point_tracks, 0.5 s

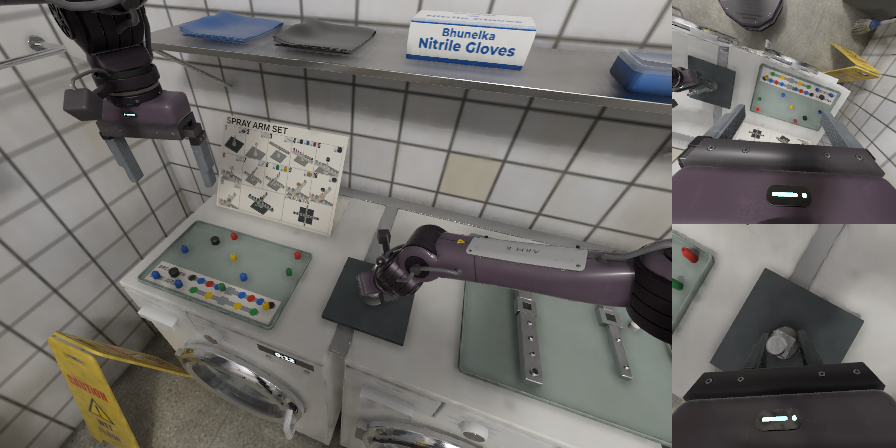R 93 150 747, -12 29 95, 97 -16 17, 40. L -254 -75 469, 0 73 69, -99 -8 8, 110. Base. Camera 678, 0 -73 -69
0: (386.4, 278.0, 0.633)
1: (361.1, 286.4, 0.742)
2: (384.4, 281.7, 0.752)
10: (135.3, 95.1, 0.387)
11: (130.7, 171.5, 0.474)
12: (210.9, 176.8, 0.464)
base: (0.000, 0.000, 0.000)

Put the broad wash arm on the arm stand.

0: (386.4, 278.2, 0.634)
1: (358.1, 287.3, 0.742)
2: (387.2, 281.3, 0.754)
10: (135.7, 95.1, 0.387)
11: (131.0, 171.4, 0.475)
12: (211.2, 176.8, 0.464)
